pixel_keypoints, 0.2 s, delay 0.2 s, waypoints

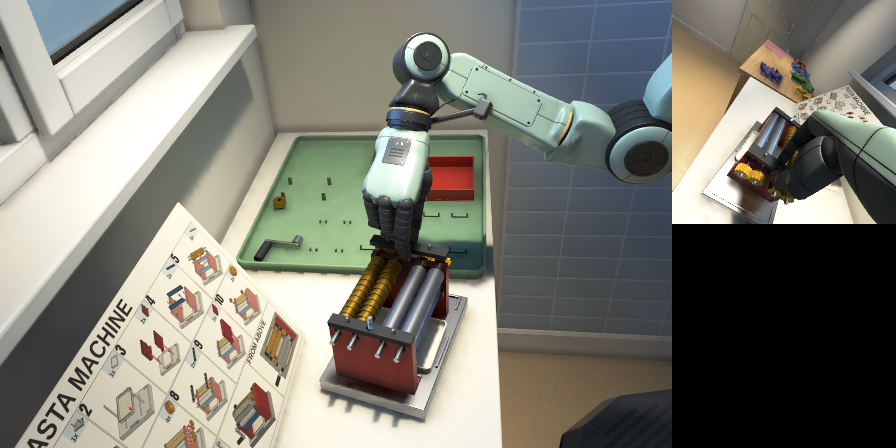R 106 25 901, 9 82 57, -44 55 -71, 3, tips 21 41 148, 22 73 150, 8 54 75, -13 51 67. Base. Camera 720, -11 -80 -59

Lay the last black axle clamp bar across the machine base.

R567427505572524503568535507t502514496i502485495m500499501r500499501 B499500500
